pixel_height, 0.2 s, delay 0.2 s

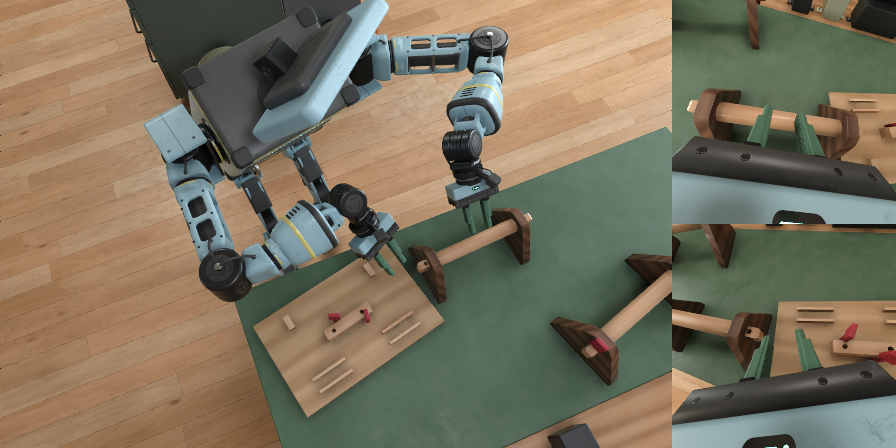R 97 1171 410, 53 70 -48, -66 -1 -75, 32. L 307 1161 504, 27 70 -65, -93 2 -37, 32. Base. Camera 1331, -3 91 40, 100 4 0

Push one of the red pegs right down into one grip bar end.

R365282151501464500500 L443240170500504501500 B500500500
